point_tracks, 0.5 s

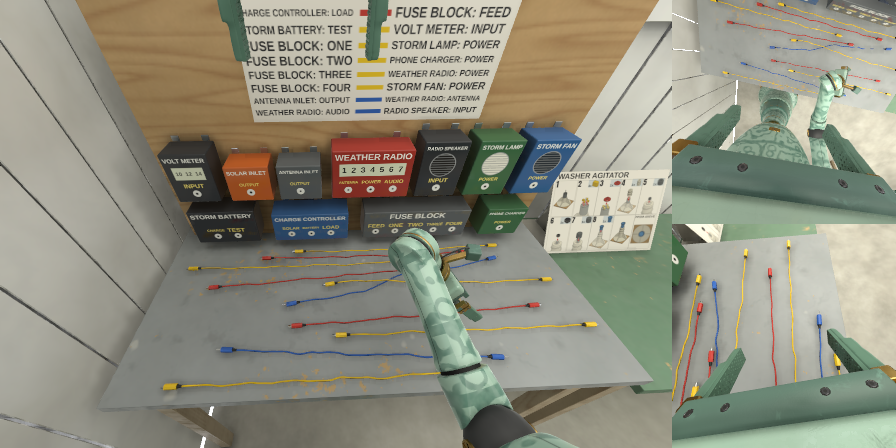R 284 160 609, 67 51 54, 19 59 -79, 110. L -27 -166 244, 0 74 68, 100 -3 3, 110. Base. Head -2 43. Camera 1483, 0 -74 -68
0: (434.3, 271.2, 0.544)
1: (444.5, 271.8, 0.660)
2: (476.0, 317.2, 0.558)
10: (291.7, -190.2, 0.163)
11: (376.4, 42.6, 0.246)
12: (234.8, 43.6, 0.243)
base: (0.000, 0.000, 0.000)
head: (-0.037, 0.744)

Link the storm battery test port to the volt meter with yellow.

0: (427.0, 267.2, 0.544)
1: (438.2, 269.4, 0.660)
2: (458.8, 318.6, 0.564)
10: (291.9, -189.8, 0.163)
11: (376.5, 42.7, 0.246)
12: (235.0, 43.8, 0.243)
